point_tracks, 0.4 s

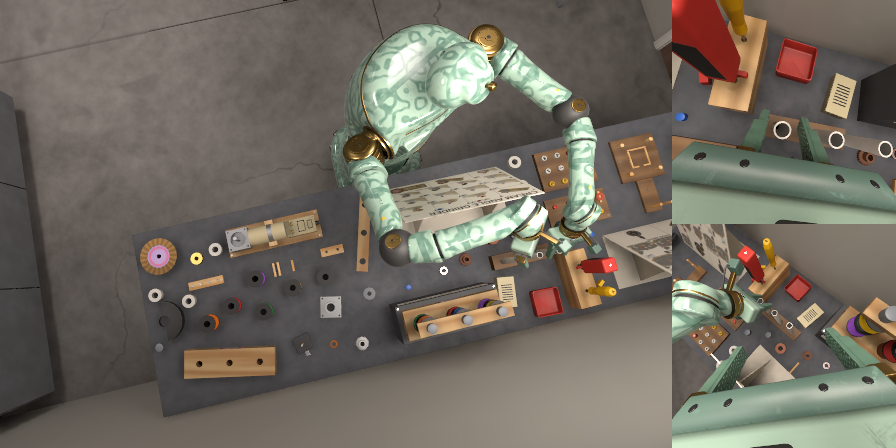R 514 51 1046, 48 32 81, -41 90 -12, 110. L 702 92 1267, 11 61 78, -98 22 -3, 40. Base. Camera 1405, 1 -12 -99
0: (527.1, 228.1, 0.948)
1: (539.8, 220.0, 1.054)
2: (522.3, 265.1, 1.038)
10: (569.3, 229.2, 1.173)
11: (547.0, 254.0, 1.266)
12: (565.0, 249.8, 1.268)
base: (0.000, 0.000, 0.000)

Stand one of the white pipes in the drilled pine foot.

0: (527.0, 227.8, 0.948)
1: (539.8, 219.8, 1.053)
2: (522.3, 264.9, 1.038)
10: (567.0, 229.2, 1.183)
11: (545.1, 253.8, 1.276)
12: (563.1, 249.7, 1.278)
